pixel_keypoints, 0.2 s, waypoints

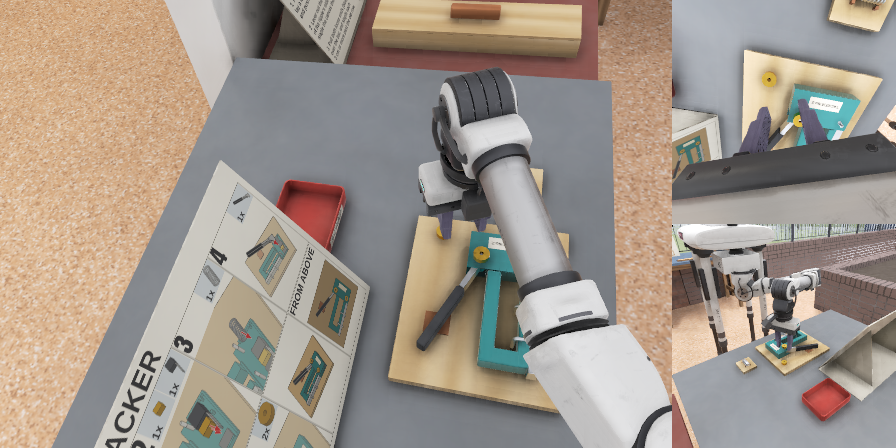R 170 1 769, 12 55 83, 98 -22 0, 36. Base. Camera 741, -13 -55 -83

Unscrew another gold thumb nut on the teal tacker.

R636420496608498505650510486
